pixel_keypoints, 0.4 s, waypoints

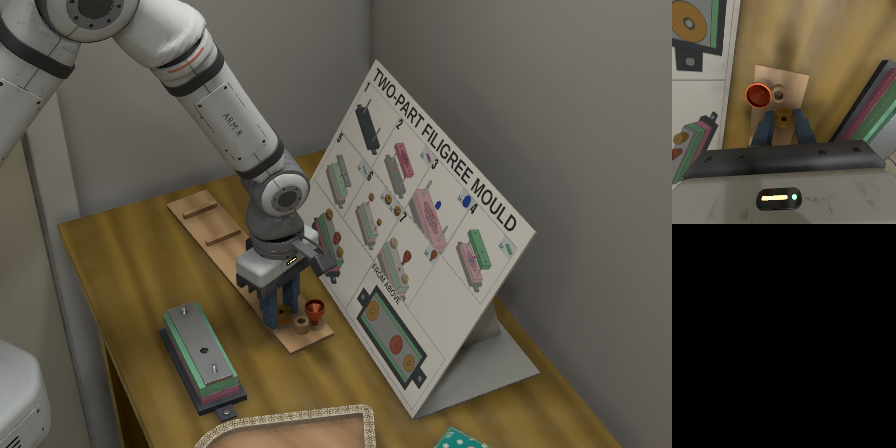R -75 118 1519, 0 76 64, -66 48 -57, 28. Base. Camera 1093, 0 -76 -65

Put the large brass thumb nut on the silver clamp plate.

R425480471433578468426592477 B500500500
